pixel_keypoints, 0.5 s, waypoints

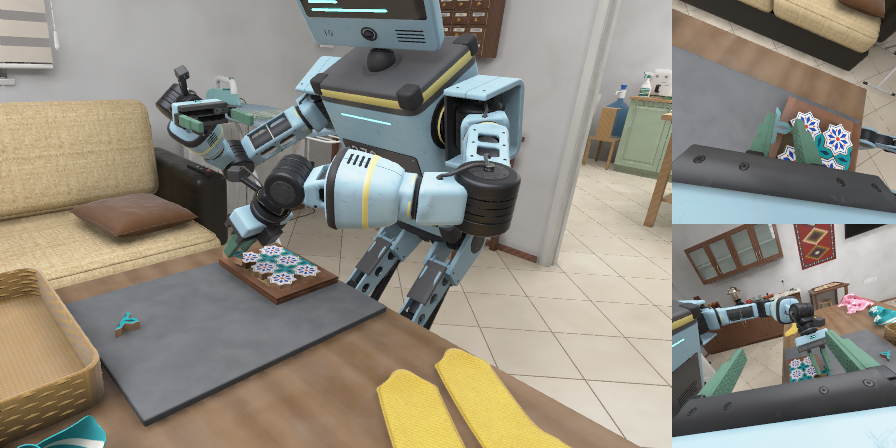R -232 -211 977, 70 35 -63, -71 26 -65, 110. L -189 45 902, -55 55 63, 61 -25 75, 27. Base. Camera 442, 6 -93 -35

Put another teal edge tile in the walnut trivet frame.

R359331500 L438486503422532508405540518 B500500500
